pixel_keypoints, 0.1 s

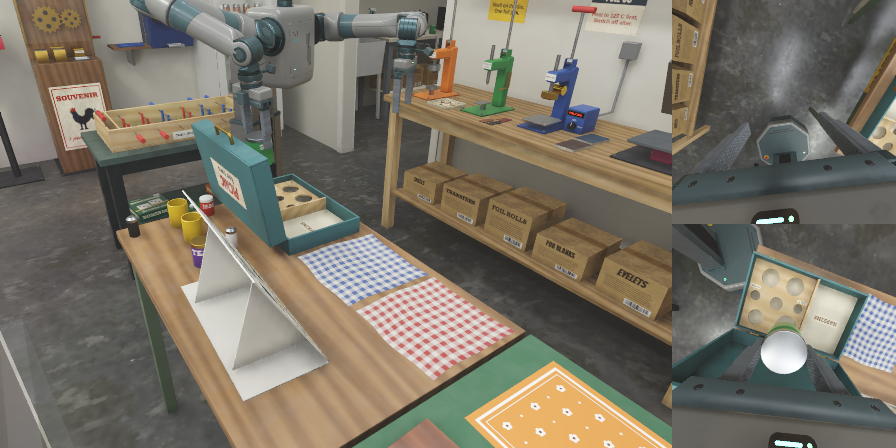R -232 -249 1390, 3 84 54, 71 36 -61, 75. L 243 -438 1699, -2 87 49, -43 43 -79, 128. Base. Camera 1526, 2 -88 -48

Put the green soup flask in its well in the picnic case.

R423349530419400524435410529 L567271500558328500571315500 B500500500
